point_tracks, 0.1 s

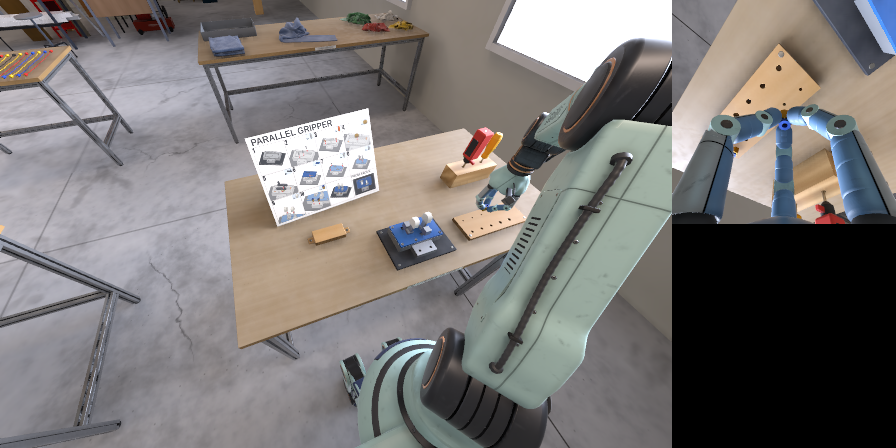R 478 -58 709, 0 57 82, -54 -69 48, 9, tips 0 -11 146, 11 6 146, -11 6 146. Base. Camera 658, 0 -58 -81
0: (510.4, 176.5, 0.610)
1: (490.1, 207.7, 0.702)
2: (482.3, 201.8, 0.715)
3: (0.000, -0.011, 0.146)
4: (0.011, 0.006, 0.146)
5: (-0.011, 0.006, 0.146)
base: (0.000, 0.000, 0.000)

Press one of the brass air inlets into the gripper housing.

0: (494.0, 183.8, 0.590)
1: (473.5, 214.5, 0.682)
2: (468.9, 209.7, 0.693)
3: (0.000, -0.001, 0.140)
4: (-0.003, -0.002, 0.137)
5: (0.003, -0.002, 0.137)
